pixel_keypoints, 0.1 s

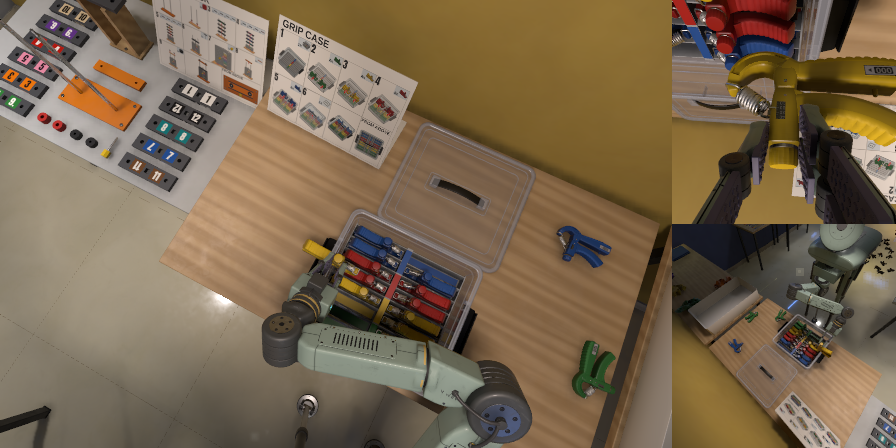R -3 97 840, 37 -42 83, -89 -43 18, 22. Base. Camera 1090, 0 -24 -97

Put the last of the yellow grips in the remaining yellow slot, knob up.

R476607499504567500492557498 B481467500
